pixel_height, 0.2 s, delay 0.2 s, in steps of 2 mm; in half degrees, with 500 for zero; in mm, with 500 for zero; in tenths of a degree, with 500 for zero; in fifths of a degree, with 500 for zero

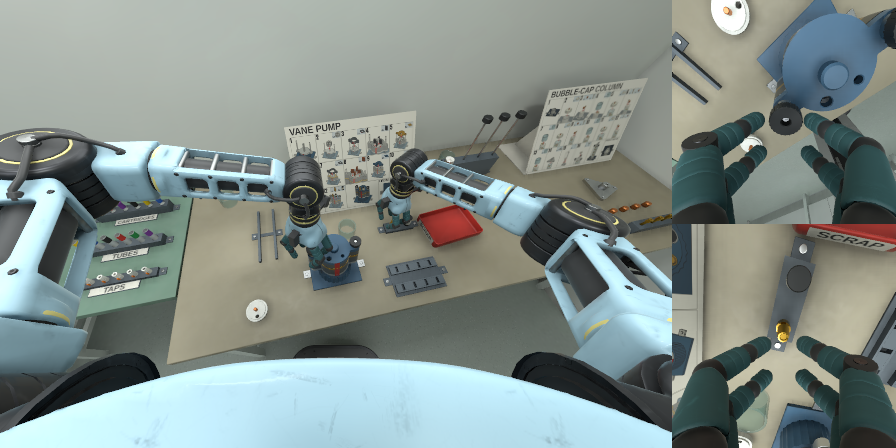R 173 595 402, 0 100 0, 45 0 -89, 22, tips 18 -19 131, 19 19 131, -19 19 131, -19 -20 131. L -70 497 236, -6 99 -12, 87 0 -49, 35, tips 18 26 131, 19 -26 131, -19 -25 131, -19 25 131. Base. Head 0 57. Camera 1449, 0 84 54, 100 0 0

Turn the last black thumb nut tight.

R389218427t500500500i500500500m500500500r500500500 L314252476500366500501t500500500i500500500m500500500r500500500 B500500500 E500500
